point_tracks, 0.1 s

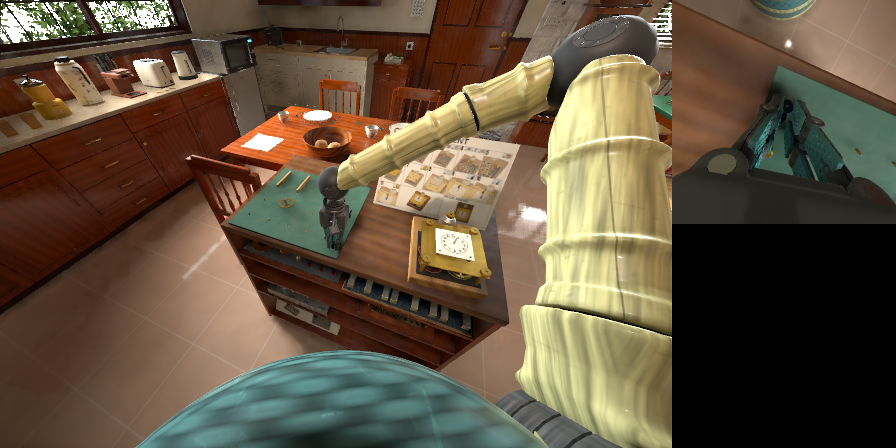R -5 56 753, 0 70 71, -96 -20 20, 13. Base. Camera 605, 0 -70 -71
0: (333.3, 213.3, 0.668)
1: (338.3, 240.6, 0.750)
2: (328.9, 238.5, 0.757)
base: (0.000, 0.000, 0.000)

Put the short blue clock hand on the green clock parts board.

0: (333.3, 213.6, 0.669)
1: (340.8, 241.4, 0.749)
2: (326.5, 238.1, 0.759)
